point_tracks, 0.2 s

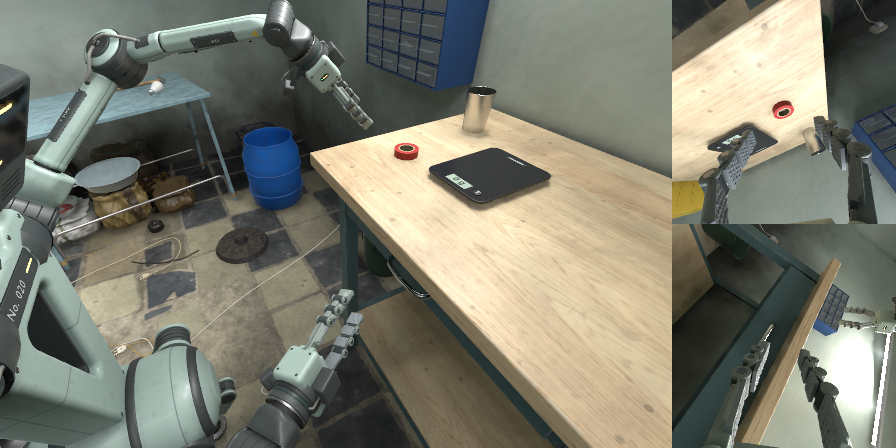R 21 150 568, 48 -55 69, -33 -84 -44, 45. L 52 -255 742, 62 39 69, -25 -73 63, 86. Camera 562, -4 -78 -63
0: (310.1, 370.0, 0.485)
1: (352.8, 323.7, 0.582)
2: (341.2, 296.5, 0.553)
10: (323.9, 72.3, 0.660)
11: (351.5, 98.0, 0.776)
12: (365.4, 122.3, 0.708)

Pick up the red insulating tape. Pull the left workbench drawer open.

0: (323.8, 370.5, 0.529)
1: (364.8, 322.1, 0.615)
2: (353.6, 299.8, 0.580)
10: (336.2, 79.7, 0.687)
11: (363.7, 103.6, 0.800)
12: (379.4, 124.4, 0.727)
